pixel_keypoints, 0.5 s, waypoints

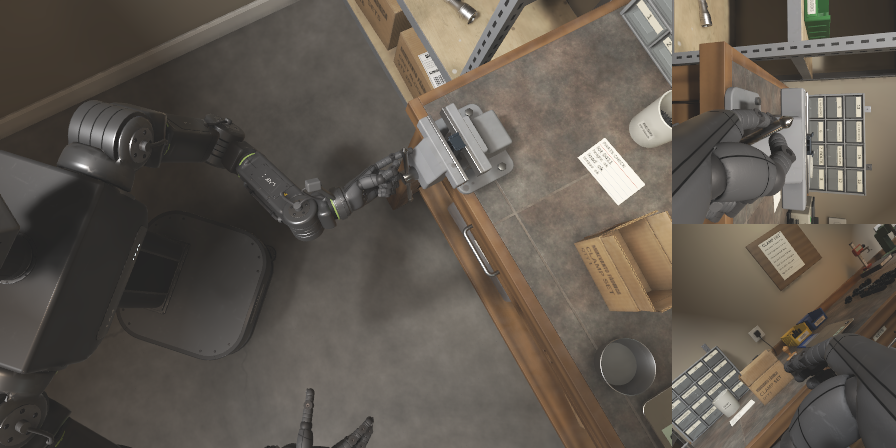R 4 286 713, 42 -87 24, 90 39 -17, 81, tips 13 -10 103, 18 89 104, 3 90 105, -11 90 102, -24 88 86. L 126 -82 842, 88 3 -47, -35 71 -61, 0, tips 28 -66 80, 26 -105 95, 4 -33 54, -8 -32 50, -19 -32 46. Camera 936, 0 -18 -98

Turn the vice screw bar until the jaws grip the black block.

R468878501473755500531799500 L528494541584505543587493542t500500500i501512506m500500500r500501500l500500500
